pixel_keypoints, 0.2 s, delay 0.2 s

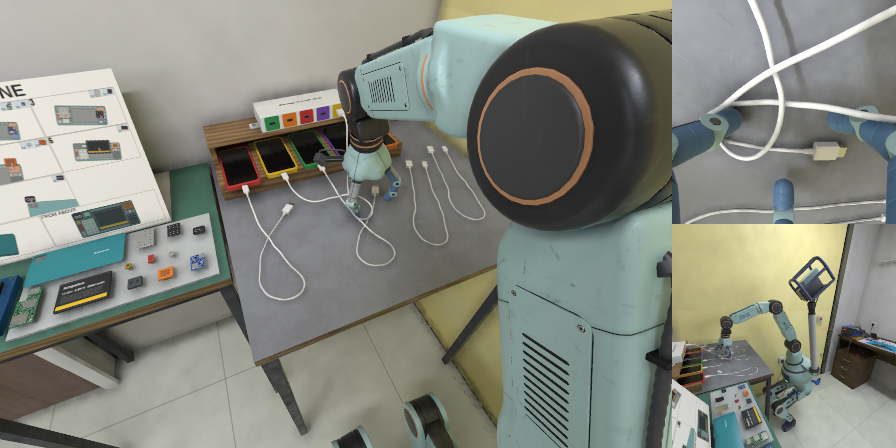R 69 -62 664, 8 58 81, 52 -72 46, 74, tips 0 -44 146, 39 23 146, -39 22 147. Base. Head -22 47. Camera 466, 0 -68 -73

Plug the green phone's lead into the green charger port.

R530374458521460467539424461t500507494i491494490m508495490 B500500500
